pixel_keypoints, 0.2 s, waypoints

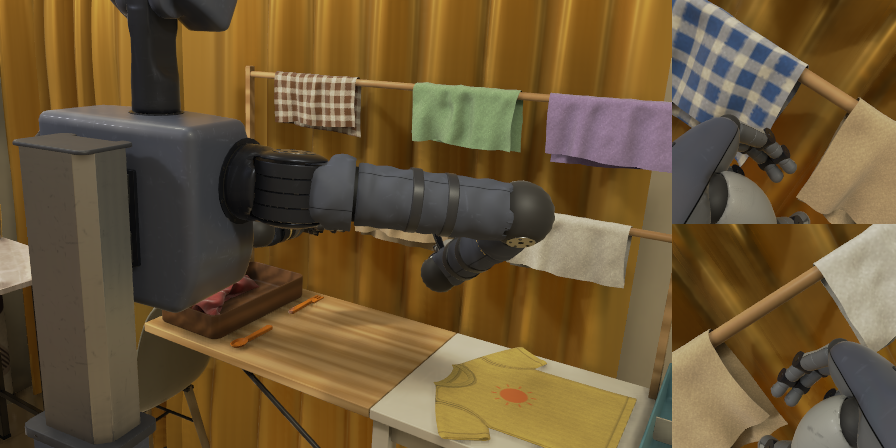R 247 44 1440, -22 -3 98, 94 -26 21, 34, tips 15 23 125, 24 71 125, 6 71 125, -10 40 66, -22 39 60. L 6 -2 1592, 94 23 24, 10 49 -87, 34, tips 15 -22 124, 23 -71 125, 6 -71 125, -10 -40 66, -21 -39 60. Base. Camera 680, 4 -96 -28

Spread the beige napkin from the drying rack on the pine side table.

R635532507602532507623522507t500500500i500500500r500500500l500500500 L458479503507506501504488505t500500500i500500500m500500499r500500501l500500499 B500500500
